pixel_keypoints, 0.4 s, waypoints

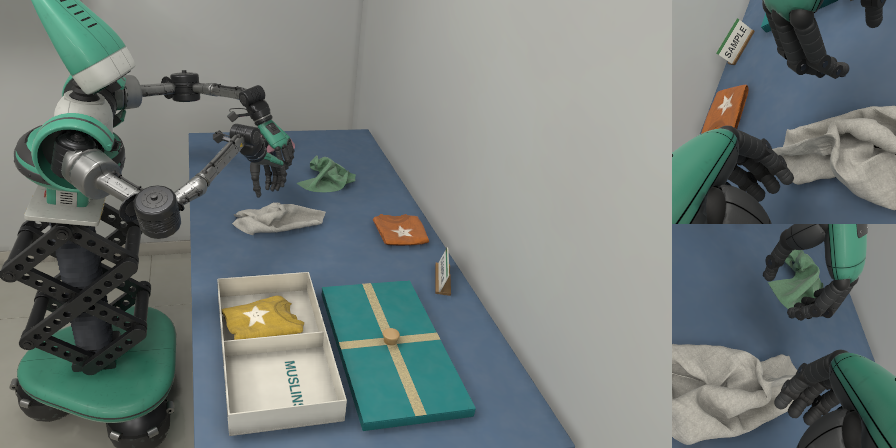R -209 -101 1732, -2 90 43, 43 -38 82, 42, tips 15 18 124, 21 75 125, 4 75 125, -13 75 121, -28 78 109. L -198 -185 1878, -7 79 61, -78 -43 46, 42, tips 15 -18 124, 21 -75 125, 4 -76 125, -12 -75 122, -28 -78 109. Base. Camera 990, 7 -85 -52

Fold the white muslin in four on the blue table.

R418379455402440456418440449t500500500i500500500m500500500r500500500l500500500 L411332503397378493411388506t500500500i500500500m500500500r500500500l500500500 B500500500
